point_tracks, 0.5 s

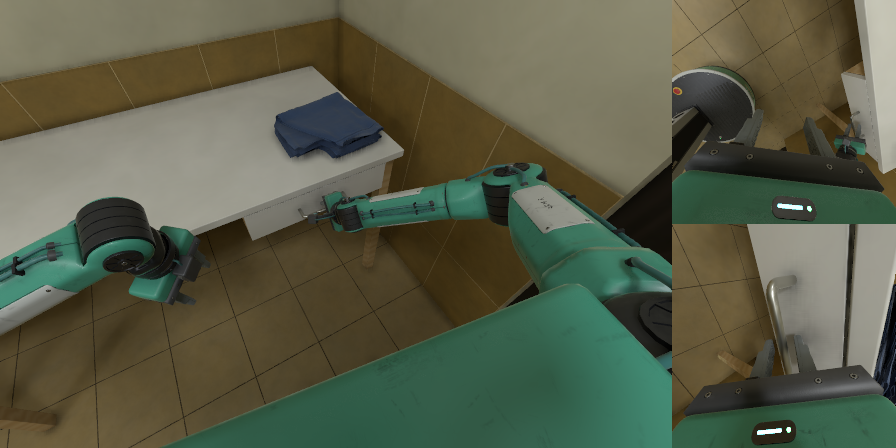R -33 -51 966, -37 -13 92, -30 -92 -26, 30. L -261 106 546, 3 45 89, 19 -88 43, 60. Base. Head -20 52. Camera 1430, 0 -62 -79
0: (338.9, 211.2, 0.856)
1: (327.3, 214.6, 0.973)
2: (322.6, 200.5, 0.960)
10: (157.5, 258.4, 0.439)
11: (202.9, 260.0, 0.564)
12: (185.6, 301.9, 0.529)
base: (0.000, 0.000, 0.000)
head: (-0.350, 0.901)

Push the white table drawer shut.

0: (346.4, 212.5, 0.804)
1: (333.5, 216.4, 0.921)
2: (328.5, 201.5, 0.909)
10: (157.7, 258.5, 0.439)
11: (203.1, 260.2, 0.563)
12: (185.8, 302.1, 0.529)
head: (-0.349, 0.901)
